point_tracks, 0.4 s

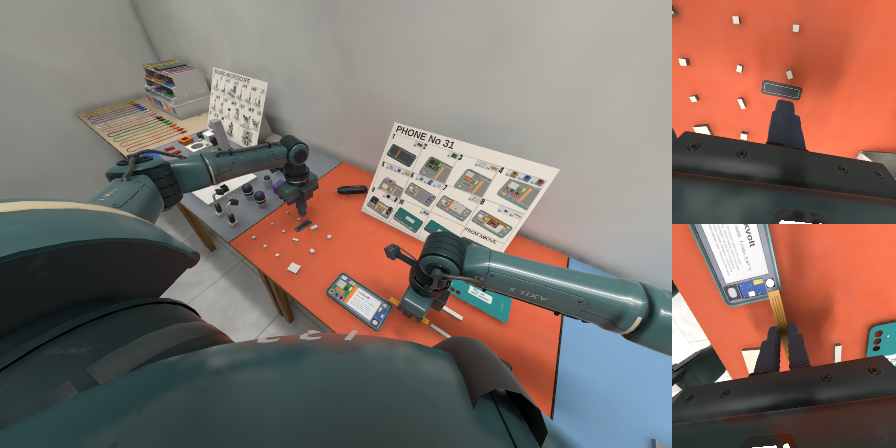R 168 192 512, 0 68 73, 59 -59 55, 11. L -107 -39 713, 0 68 73, 71 -51 49, 0. Base. Head 28 47. Camera 558, 0 -68 -73
0: (424.9, 281.8, 0.423)
1: (406.4, 313.2, 0.503)
2: (412.1, 302.3, 0.520)
10: (296.6, 179.1, 0.625)
11: (303.6, 208.9, 0.718)
12: (298.7, 212.0, 0.708)
base: (0.000, 0.000, 0.000)
head: (0.494, 0.820)

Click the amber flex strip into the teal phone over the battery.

0: (381.3, 266.8, 0.455)
1: (370.6, 298.3, 0.535)
2: (376.7, 289.2, 0.550)
10: (296.6, 179.1, 0.625)
11: (303.6, 209.0, 0.718)
12: (298.7, 212.1, 0.708)
